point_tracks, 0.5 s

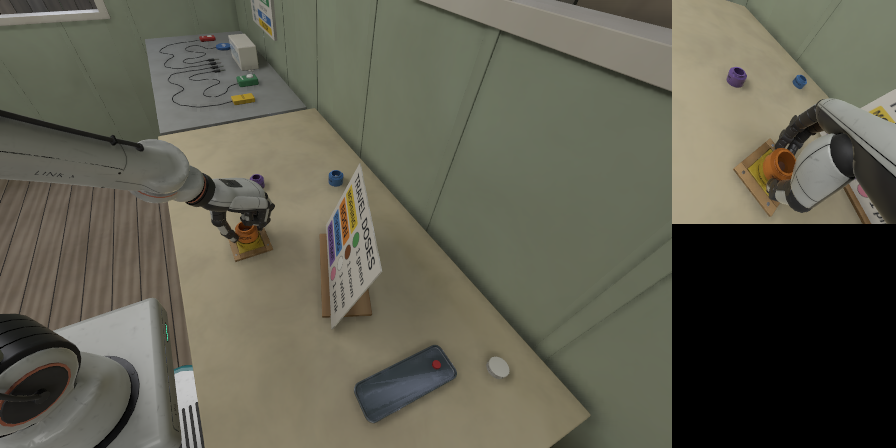R -227 11 768, -4 68 73, 69 -51 51, 45, tips 21 33 176, 34 99 178, 9 99 178, -14 61 79, -31 59 72. Base. Camera 625, 4 -69 -72
0: (235.0, 191.2, 0.680)
1: (233.4, 234.3, 0.751)
2: (255.2, 221.1, 0.784)
3: (0.021, 0.033, 0.176)
4: (0.034, 0.099, 0.178)
5: (0.009, 0.099, 0.178)
6: (-0.014, 0.061, 0.079)
7: (-0.031, 0.059, 0.072)
base: (0.000, 0.000, 0.000)

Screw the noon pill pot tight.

0: (235.5, 191.8, 0.683)
1: (234.9, 229.2, 0.766)
2: (255.4, 226.9, 0.774)
3: (0.024, 0.049, 0.173)
4: (0.033, 0.093, 0.176)
5: (0.009, 0.091, 0.175)
6: (-0.015, 0.061, 0.079)
7: (-0.030, 0.059, 0.073)
